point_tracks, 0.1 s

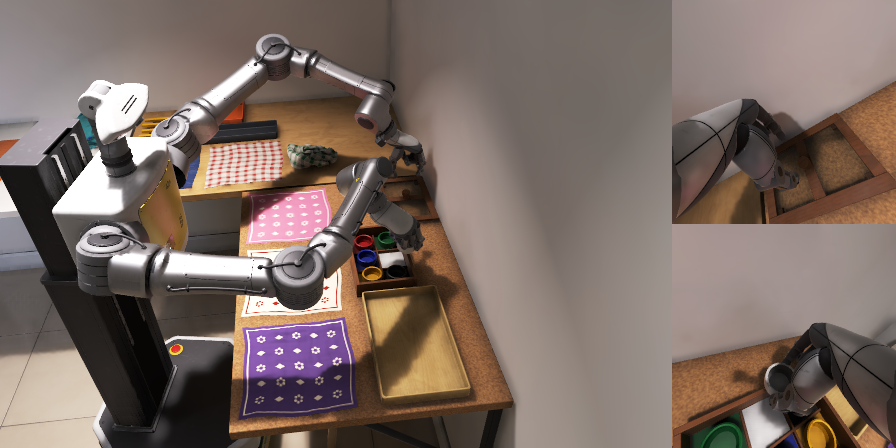R 187 48 1416, 23 60 77, 76 38 -53, 29, tips 13 17 134, 16 77 135, 7 48 68, -11 45 60. L 214 -153 1642, 3 78 62, -98 13 -12, 36, tips 13 -15 134, 16 -86 135, 7 -47 80, -11 -44 71. Base. Camera 1805, -4 -78 -63
0: (400.4, 213.2, 1.324)
1: (399.1, 237.6, 1.429)
2: (414.8, 245.2, 1.403)
3: (0.013, 0.017, 0.134)
4: (0.016, 0.077, 0.135)
5: (0.007, 0.048, 0.068)
6: (-0.011, 0.045, 0.060)
10: (408.1, 137.4, 1.567)
11: (396.9, 173.5, 1.638)
12: (414.8, 171.2, 1.645)
13: (0.013, -0.015, 0.134)
14: (0.016, -0.086, 0.135)
15: (0.007, -0.047, 0.080)
16: (-0.011, -0.044, 0.071)
base: (0.000, 0.000, 0.000)

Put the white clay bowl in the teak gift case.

0: (388.9, 210.6, 1.339)
1: (390.4, 236.3, 1.440)
2: (400.9, 241.6, 1.422)
3: (0.014, 0.028, 0.133)
4: (0.017, 0.068, 0.134)
6: (-0.011, 0.046, 0.060)
10: (408.0, 137.4, 1.567)
11: (396.8, 173.5, 1.638)
12: (414.8, 171.2, 1.645)
14: (0.017, -0.087, 0.135)
16: (-0.011, -0.043, 0.071)
